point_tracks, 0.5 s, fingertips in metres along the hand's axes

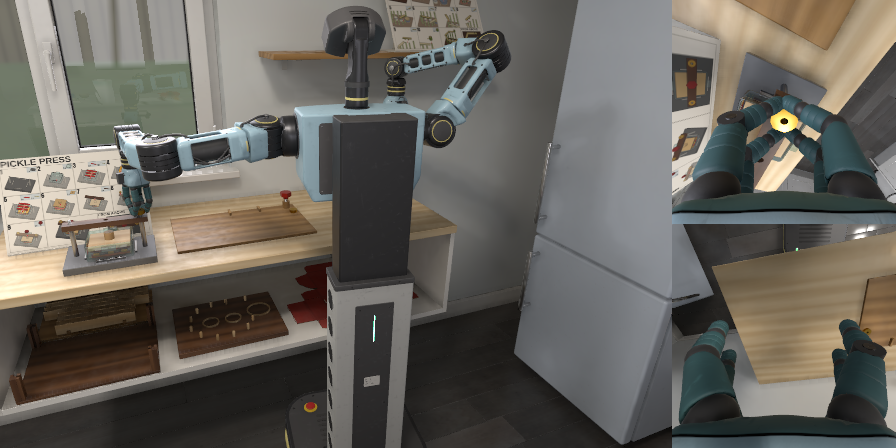R 197 -301 1621, -1 92 38, -97 8 -22, 112, tips 19 -66 131, 19 66 131, -19 66 131, -19 -66 131. L -590 -42 1433, -1 93 38, 71 27 -65, 0, tips 20 4 129, 19 -6 130, -19 -6 130, -19 7 130. Base. Camera 656, 1 -92 -38
0: (394.8, 98.3, 1.575)
1: (411.0, 133.6, 1.635)
2: (374.4, 135.3, 1.606)
3 thumb: (0.019, -0.066, 0.131)
4 index: (0.019, 0.066, 0.131)
5 middle: (-0.019, 0.066, 0.131)
6 ring: (-0.019, -0.066, 0.131)
10: (132.5, 170.3, 1.387)
11: (140.0, 209.8, 1.426)
12: (137.1, 208.1, 1.439)
13 thumb: (0.020, 0.004, 0.129)
14 index: (0.019, -0.006, 0.130)
15 middle: (-0.019, -0.006, 0.130)
16 ring: (-0.019, 0.007, 0.130)
base: (0.000, 0.000, 0.000)

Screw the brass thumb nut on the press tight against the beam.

0: (394.9, 98.3, 1.575)
1: (411.1, 133.7, 1.635)
2: (374.4, 135.2, 1.606)
10: (132.7, 170.5, 1.388)
11: (142.0, 210.9, 1.420)
12: (135.6, 207.4, 1.446)
13 thumb: (0.018, 0.019, 0.131)
14 index: (0.019, -0.019, 0.131)
15 middle: (-0.019, -0.019, 0.131)
16 ring: (-0.019, 0.019, 0.131)
